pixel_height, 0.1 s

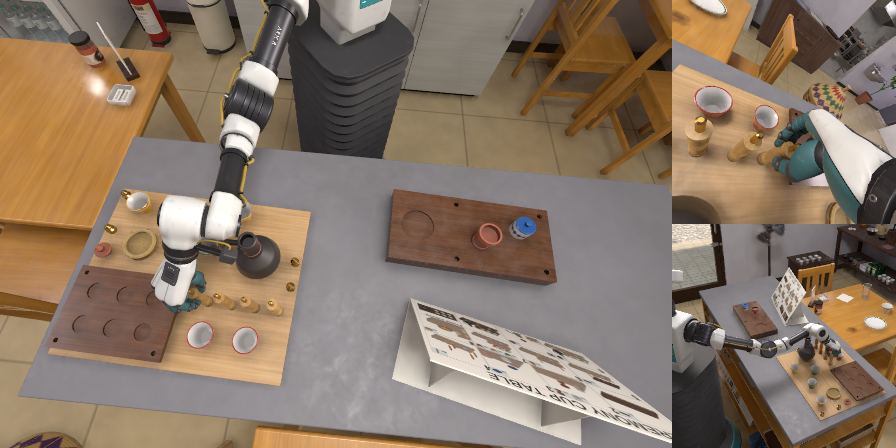R -292 701 133, 0 100 0, -44 0 -90, 14, tips 15 31 124, 24 59 126, 6 61 125, -10 40 64, -21 39 57. Base. Camera 791, 2 91 40, 100 -3 0

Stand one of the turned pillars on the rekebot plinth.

R195294091500500500486t503528489i497484494m499486494r500500497l501501498 B500500500
